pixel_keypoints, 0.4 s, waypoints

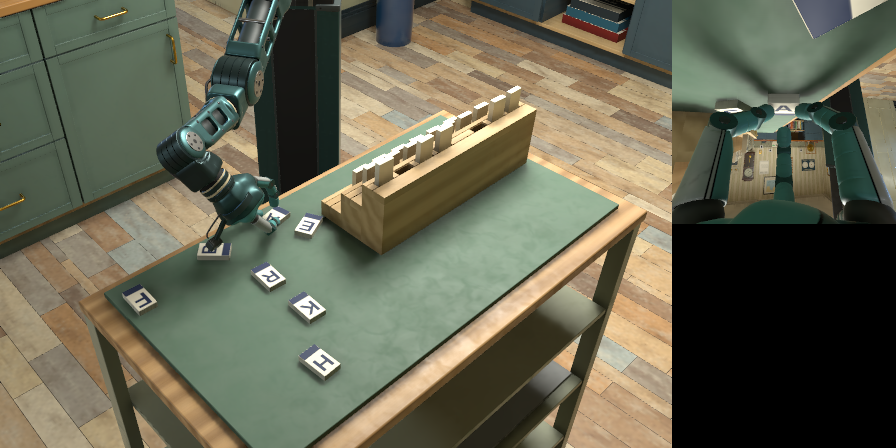R -132 -24 1425, 41 20 89, -49 -77 40, 27, tips 0 -22 153, 21 12 154, -17 10 153. Base. Camera 1776, 0 -78 -63

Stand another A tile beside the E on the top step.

R399460499434486504429474496t500523488i471483481m523486485 B500500499
